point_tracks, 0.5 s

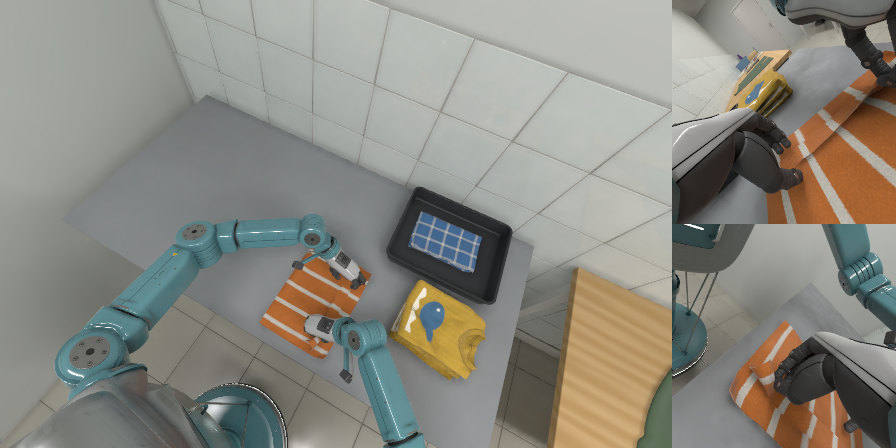R -49 302 840, -7 47 88, -88 -44 16, 0, tips 14 45 121, 21 57 124, 4 53 123. L 29 170 917, 2 51 86, -88 -39 25, 36, tips 15 -22 124, 21 -73 125, 4 -73 125. Base. Camera 1692, 7 -47 -88
0: (318.2, 324.8, 0.734)
1: (320.4, 334.6, 0.838)
2: (314.0, 331.0, 0.841)
3: (0.014, 0.045, 0.121)
4: (0.021, 0.057, 0.124)
5: (0.004, 0.053, 0.123)
10: (345.0, 263.7, 0.814)
11: (336.3, 275.5, 0.925)
12: (353.0, 283.7, 0.910)
13: (0.015, -0.022, 0.124)
14: (0.021, -0.073, 0.125)
15: (0.004, -0.073, 0.125)
base: (0.000, 0.000, 0.000)

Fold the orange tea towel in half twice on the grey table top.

0: (322.4, 326.6, 0.729)
1: (322.1, 335.1, 0.834)
2: (315.5, 331.3, 0.836)
3: (0.017, 0.054, 0.117)
4: (0.020, 0.049, 0.121)
10: (340.0, 259.7, 0.808)
11: (336.6, 275.1, 0.916)
12: (355.1, 282.9, 0.893)
13: (0.015, -0.018, 0.124)
14: (0.021, -0.075, 0.125)
15: (0.004, -0.075, 0.125)
